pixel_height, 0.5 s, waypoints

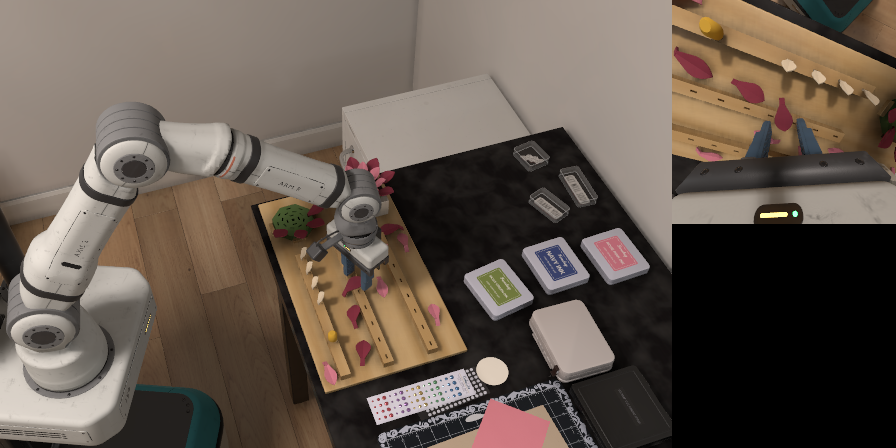R 19 1217 905, 1 100 2, -68 -1 73, 36. Base. Camera 1258, -1 76 65, 100 2 0

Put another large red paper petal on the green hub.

R357277035500500500497 B500500500
